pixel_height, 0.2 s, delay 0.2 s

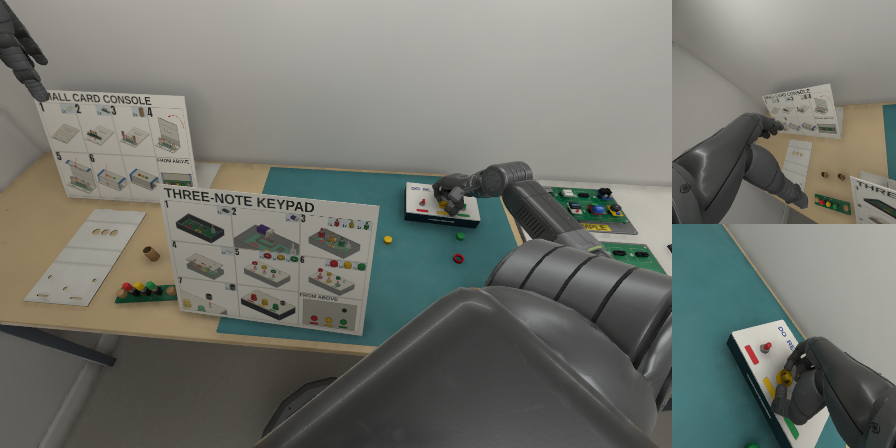R 304 605 525, 0 100 0, -37 -1 93, 11, tips 17 28 107, 18 64 108, 7 44 65, -10 42 57, -22 41 52. L -400 176 387, 0 100 0, 57 0 -82, 96, tips 15 12 123, 21 -106 124, 4 -106 125, -13 -107 122, -28 -104 102. Base. Head -35 52. Camera 643, 0 79 61, 100 0 0

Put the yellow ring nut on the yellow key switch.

R441206038500507499489t500505498i501494498m500500500r500499501l501499501 L034072467 B500500500
